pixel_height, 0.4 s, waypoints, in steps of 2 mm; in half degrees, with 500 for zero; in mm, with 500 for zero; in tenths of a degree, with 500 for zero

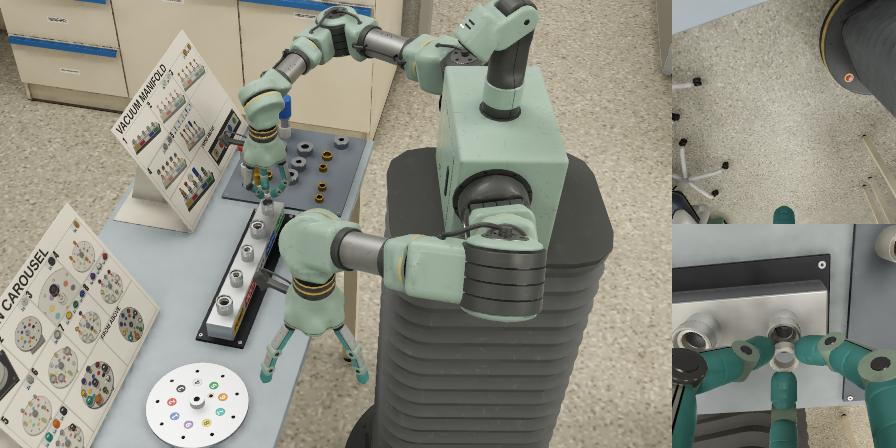R -143 1224 1427, -1 100 0, 74 0 67, 17, tips 0 -16 146, 14 8 146, -15 8 146. L -23 1028 819, 0 100 0, 0 0 100, 142, tips 0 82 147, 71 -41 147, -71 -41 147. Base. Camera 2190, 1 68 73, 100 -1 0

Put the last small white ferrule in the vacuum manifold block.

R266195474500500500485t500502500i497498499m502499499 L314352581 B500500500
